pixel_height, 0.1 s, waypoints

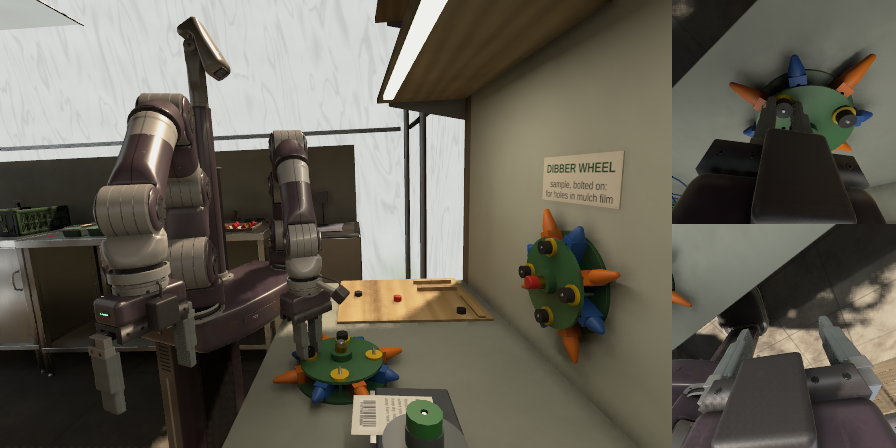R -255 256 408, 0 100 -1, -43 0 -91, 94. L -71 347 630, 0 100 1, 73 -1 68, 23. Base. Camera 403, -1 15 99, 100 4 0

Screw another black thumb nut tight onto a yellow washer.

R153376147501500501500 L308347056500501500510 B500500500
